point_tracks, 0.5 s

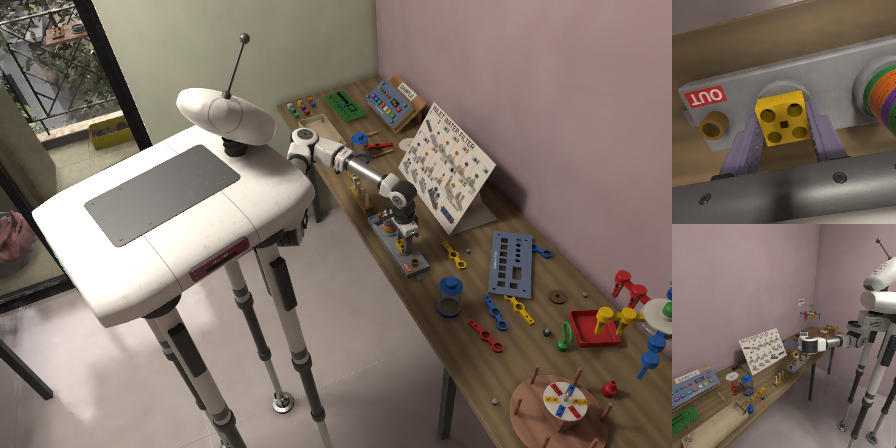R 227 65 1725, 10 70 71, -39 -63 67, 41. Base. Camera 1334, -10 -71 -70
0: (402.8, 217.1, 1.640)
1: (407.5, 248.6, 1.705)
2: (398.7, 236.7, 1.745)
base: (0.000, 0.000, 0.000)

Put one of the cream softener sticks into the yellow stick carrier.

0: (402.7, 214.7, 1.633)
1: (408.4, 247.6, 1.693)
2: (397.8, 233.3, 1.742)
